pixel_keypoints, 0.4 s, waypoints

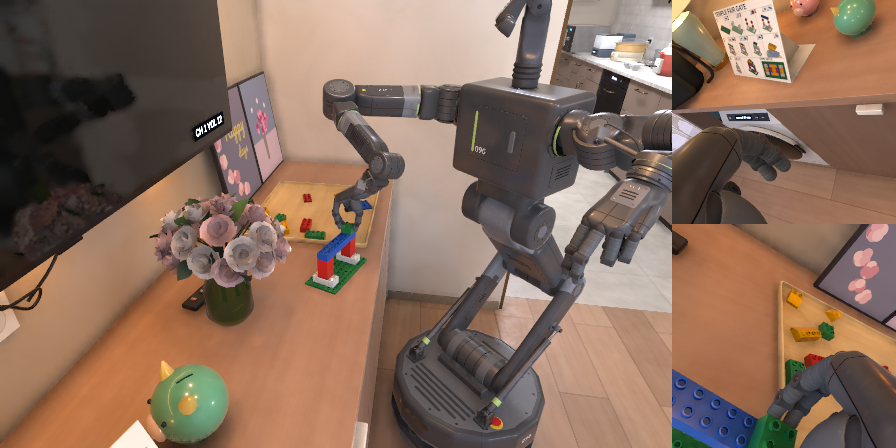R 33 2 1202, 0 88 47, -84 -26 48, 29, tips 14 22 125, 24 65 126, 7 66 125, -10 43 56, -22 42 51. L 394 63 652, 0 88 47, 84 -25 47, 77, tips 15 0 124, 24 -93 126, 6 -93 125, -10 -40 66, -21 -39 60. Base. Camera 692, 0 -88 -47

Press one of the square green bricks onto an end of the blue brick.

R511442501521504497501495503t501493500i500511500m500510500r500499504l500499502 L776452501769544502733573499t499501500i500499500m500500500r500500499l500500500 B500500500
